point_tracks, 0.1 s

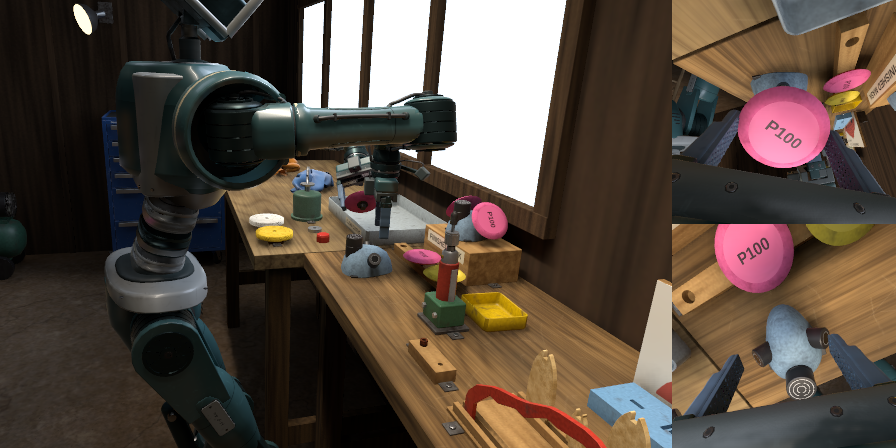R 106 7 1219, -4 96 28, 2 29 -96, 91. L 67 -61 1348, 7 82 -57, 94 -24 -23, 89. Base. Camera 466, 4 -96 -29
0: (384.1, 175.0, 1.185)
1: (378.1, 219.2, 1.272)
2: (383.2, 233.2, 1.166)
10: (356.4, 164.1, 1.416)
11: (381.4, 193.9, 1.335)
12: (340.9, 204.7, 1.360)
base: (0.000, 0.000, 0.000)

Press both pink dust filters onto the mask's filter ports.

0: (408.3, 177.8, 1.196)
1: (402.5, 220.9, 1.288)
2: (405.7, 236.0, 1.173)
10: (356.4, 164.2, 1.417)
11: (379.6, 194.5, 1.337)
12: (342.7, 204.3, 1.359)
